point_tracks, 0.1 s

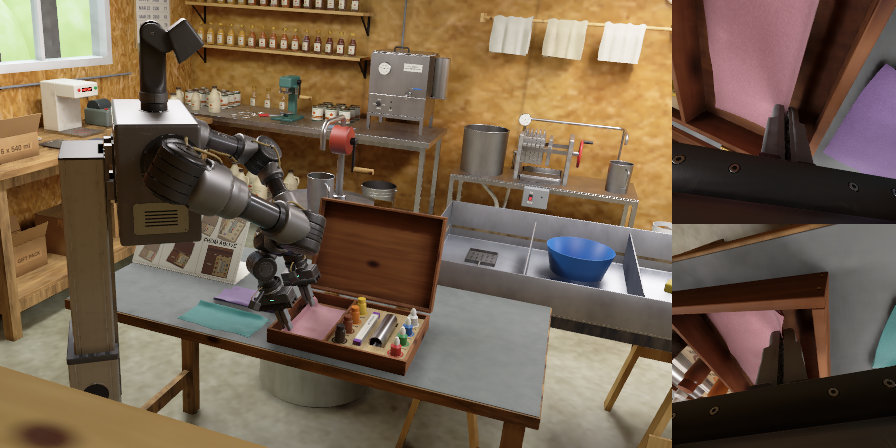R -142 297 1842, 32 87 39, -91 15 40, 2. L -83 247 1998, 28 91 31, -91 15 40, 2. Base. Camera 924, 6 -94 -32
0: (271.6, 290.9, 1.796)
1: (289.6, 324.5, 1.838)
2: (282.9, 325.2, 1.847)
10: (297.4, 267.7, 1.960)
11: (305.7, 301.6, 2.002)
12: (312.0, 300.9, 1.993)
base: (0.000, 0.000, 0.000)

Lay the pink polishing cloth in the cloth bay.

0: (269.4, 292.2, 1.798)
1: (287.5, 325.7, 1.840)
2: (281.3, 326.4, 1.848)
10: (295.3, 268.8, 1.964)
11: (304.6, 302.5, 2.005)
12: (310.4, 301.7, 1.997)
base: (0.000, 0.000, -0.001)
